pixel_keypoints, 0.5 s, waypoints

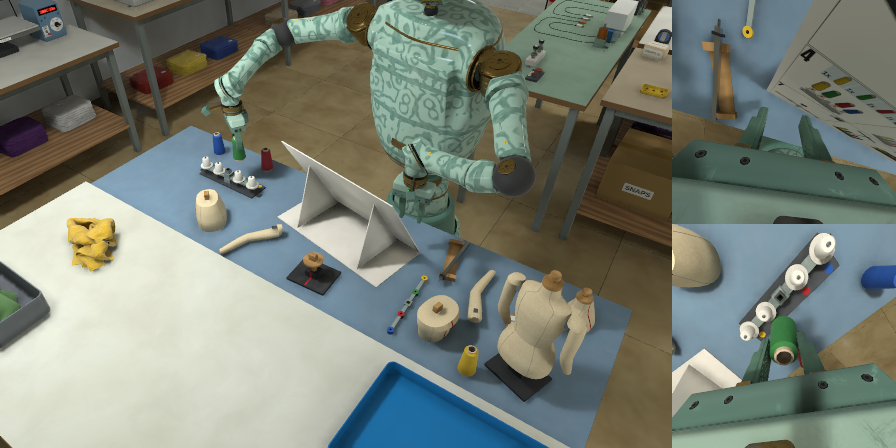R -336 -276 1801, 1 75 66, -40 -61 69, 35. L 219 -24 1540, 0 76 65, -89 -30 35, 44. Base. Camera 1135, 0 -75 -66

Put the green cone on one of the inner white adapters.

R394343485400395487396385484 L577437500 B500500500
